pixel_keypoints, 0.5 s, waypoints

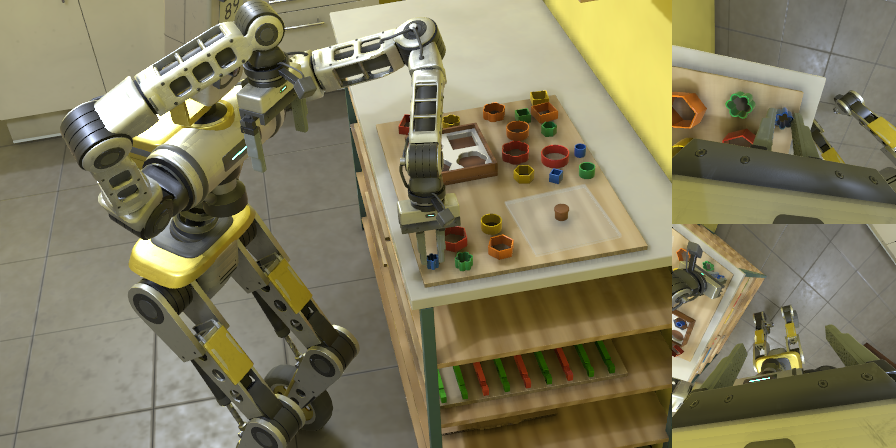R -88 -128 1509, 11 77 62, -52 58 -62, 110. L 185 62 1818, 12 84 52, -99 15 -1, 23. Base. Camera 1247, -11 -77 -62

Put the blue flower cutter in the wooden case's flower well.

R432282500 L595420504590503504608500503
